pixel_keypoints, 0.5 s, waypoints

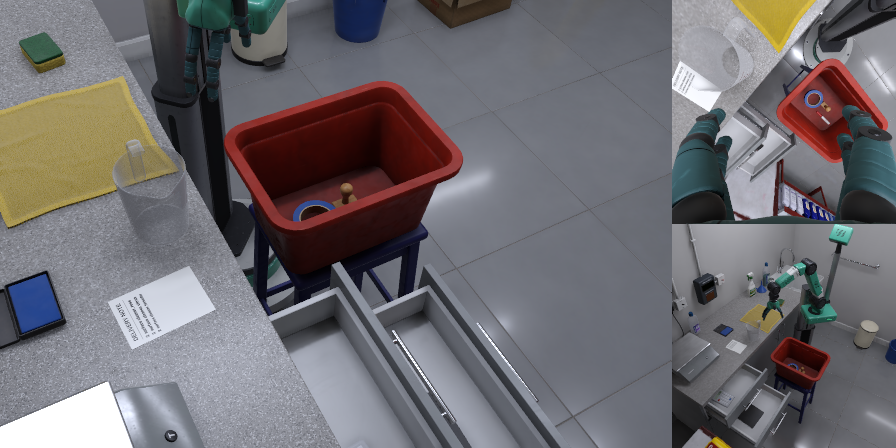R -191 -263 1141, -5 64 77, 28 -73 62, 126, tips 18 -74 147, 18 74 147, -18 74 147, -18 -74 147. Camera 1911, 5 -64 -77

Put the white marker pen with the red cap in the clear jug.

R384267592
